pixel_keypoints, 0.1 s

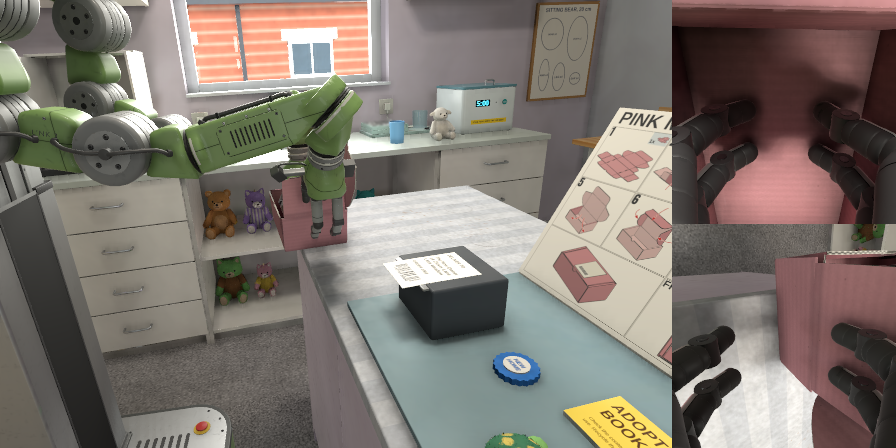R -31 -21 809, -9 59 81, -23 -80 56, 69, tips 19 -43 146, 18 42 147, -18 43 147, -18 -43 147. L -72 -12 1010, 5 94 35, 97 -13 21, 41, tips 19 28 147, 18 -28 146, -18 -28 146, -18 28 147. Base. Camera 1208, -5 -93 -35

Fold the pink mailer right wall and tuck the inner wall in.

R484406537486500523476448531t500499500i500500499m500500499r500500500 L466428505480498504458502506t500500500i500500501m500499501r500506501 B500500500
